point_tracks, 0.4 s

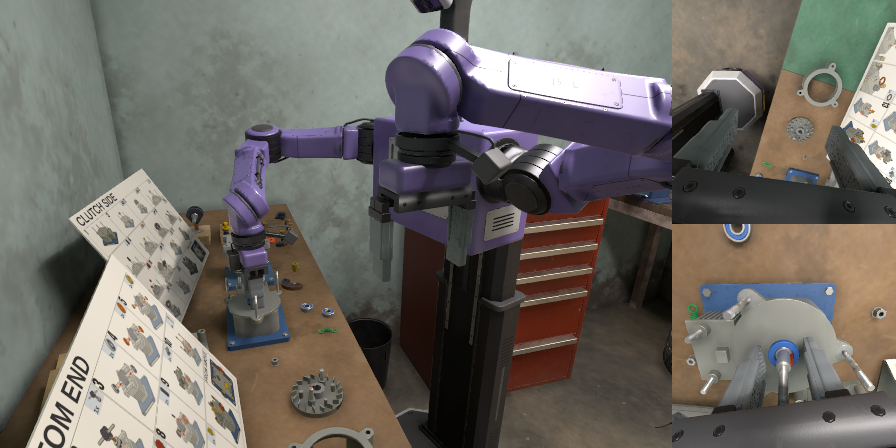R -176 158 899, 1 94 34, 42 31 -86, 42. L 102 44 506, 2 94 34, -93 14 -34, 94. Base. Camera 534, -1 -94 -34
0: (248.5, 245.2, 0.858)
1: (249.7, 290.2, 0.926)
2: (256.9, 303.3, 0.873)
10: (424.9, 161.1, 0.465)
11: (377.0, 267.6, 0.486)
12: (458.2, 251.7, 0.525)
base: (0.000, 0.000, 0.000)

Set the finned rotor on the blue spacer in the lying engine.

0: (245.6, 215.0, 0.839)
1: (246.9, 263.2, 0.907)
2: (254.4, 274.9, 0.854)
10: (394.2, 195.1, 0.504)
11: (355.2, 295.7, 0.517)
12: (423.7, 272.5, 0.574)
